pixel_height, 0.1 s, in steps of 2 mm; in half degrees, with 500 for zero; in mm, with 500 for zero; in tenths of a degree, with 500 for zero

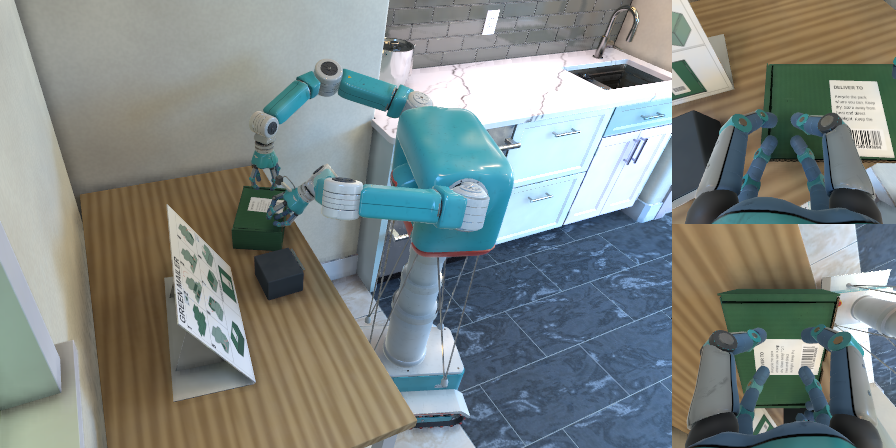R -168 934 1392, 1 100 0, 71 -1 -71, 54, tips 0 -34 123, 33 0 123, 0 34 123, -34 0 123. L -126 954 1236, -72 69 -1, -49 -50 71, 26, tips 0 20 123, 19 0 123, 0 -20 123, -20 0 123. Base. Camera 1870, 4 62 79, 100 -7 0

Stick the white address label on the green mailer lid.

R259193457500500500501t500500500i500500500m500500500r500500500 L269216457500500482499t500500499i500500500m500499500r500500500
